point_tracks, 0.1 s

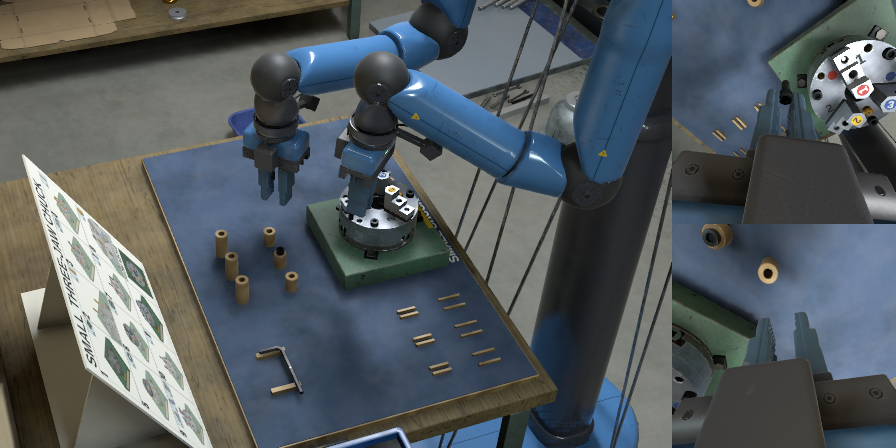R -96 -51 1812, -3 75 66, -91 -29 29, 22. L 35 -31 1661, -12 74 66, 41 -58 71, 11. Base. Camera 1250, 4 -75 -66
0: (275.2, 131.9, 1.733)
1: (287.3, 195.2, 1.806)
2: (264.0, 187.9, 1.818)
10: (369.8, 138.4, 1.581)
11: (362.8, 196.3, 1.672)
12: (354.5, 208.2, 1.650)
base: (0.000, 0.000, 0.000)

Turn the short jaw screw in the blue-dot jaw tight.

0: (276.0, 131.9, 1.732)
1: (287.8, 195.3, 1.806)
2: (264.5, 187.9, 1.818)
10: (399.9, 124.2, 1.602)
11: (388.6, 182.5, 1.691)
12: (383.5, 190.0, 1.677)
